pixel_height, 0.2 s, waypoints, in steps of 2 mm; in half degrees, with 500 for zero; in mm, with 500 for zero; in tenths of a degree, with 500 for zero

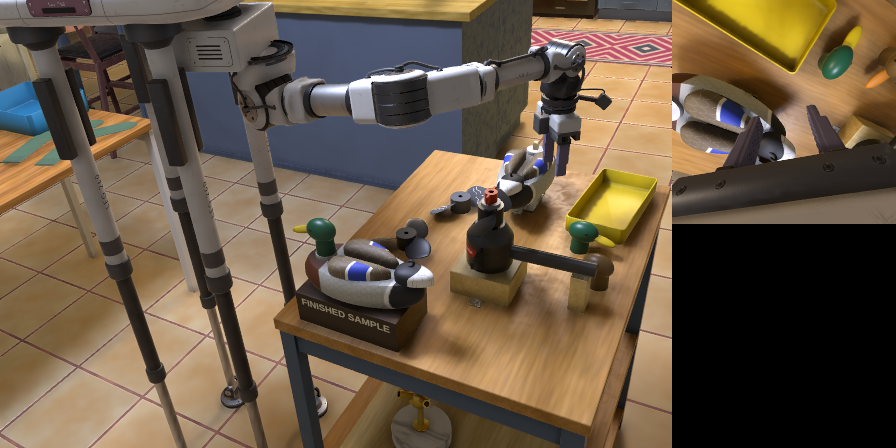R 386 656 1199, 0 100 0, 12 0 -99, 54. Base. Camera 1635, -6 53 84, 99 11 0

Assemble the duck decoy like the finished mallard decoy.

R568174485500537500500 B500500500
